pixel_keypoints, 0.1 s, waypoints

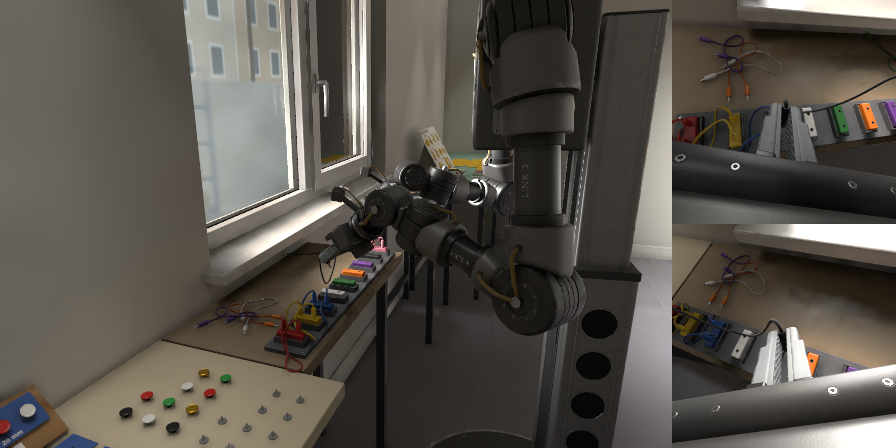R 33 17 1189, -74 66 9, -14 -29 95, 8. L -18 70 1011, -57 50 66, 64 -23 73, 8. Base. Camera 1235, -2 -96 -27

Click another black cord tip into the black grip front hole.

R547462500513511504511507497 L524506500494544497488548503 B500500449
